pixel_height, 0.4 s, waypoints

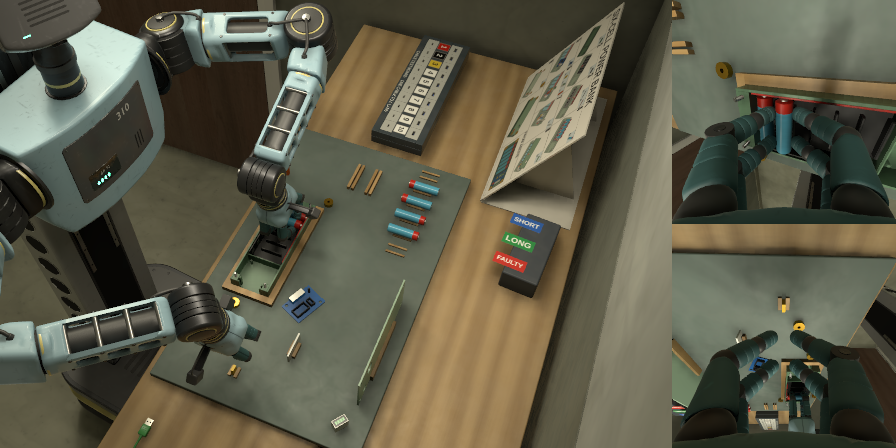R -176 1095 574, 11 95 29, -93 -1 36, 12, tips 19 -14 131, 19 14 131, -19 14 131, -19 -14 131. L -103 1154 877, 12 94 32, -36 34 -87, 15, tips 19 16 130, 19 -16 130, -19 -15 130, -19 16 130. Base. Camera 1199, 0 80 60, 100 0 0

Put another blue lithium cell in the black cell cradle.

R232340104500500500499t500500500i500500500m500500500r500500500 L284217051501500500505t500503500i500497500m500497500r500503500 B500499500
